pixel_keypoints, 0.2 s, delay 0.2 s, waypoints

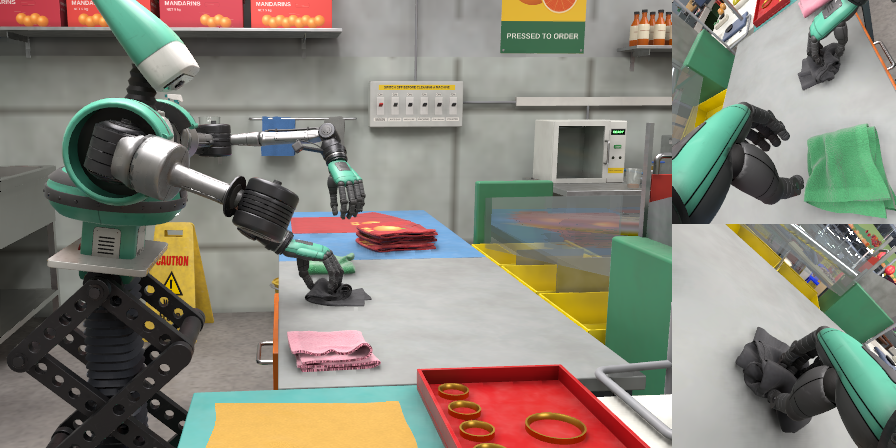R -25 146 1596, 29 94 17, 95 -30 3, 22, tips 16 28 125, 21 64 126, 4 65 126, -12 57 122, -28 59 109. L 11 -31 1852, 0 99 17, -41 -15 90, 47, tips 15 -16 124, 21 -78 125, 4 -78 126, -13 -78 122, -28 -80 109. Base. Camera 1240, 0 -99 -17

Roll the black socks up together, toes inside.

R474522500484597500493593500t499509499i500490499m500491499r500492500l500492500 L503413500498478502509484498t500500500i500500500m500500500r500500500l500500500 B499499500
